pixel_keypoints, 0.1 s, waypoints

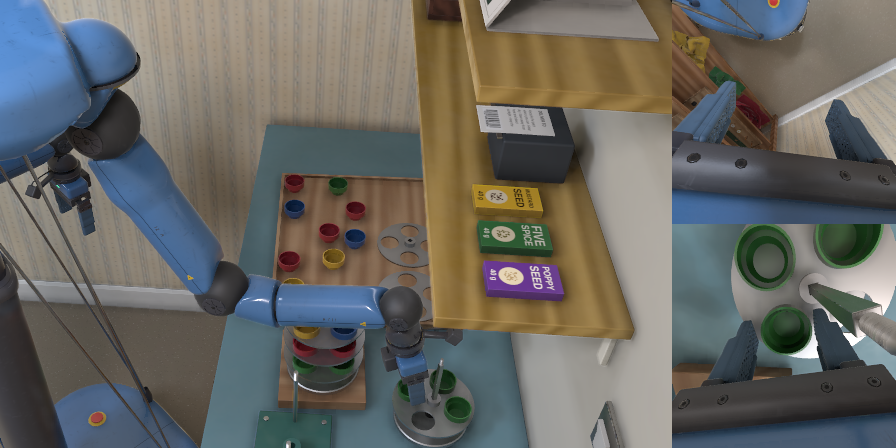R 145 305 1457, 15 72 68, 22 64 -74, 59. L -603 -15 1781, -4 75 66, -70 -49 52, 94. Base. Camera 2085, 5 -76 -65

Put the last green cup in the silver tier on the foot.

R571656499571692500583740500 L232428500229472500255507500
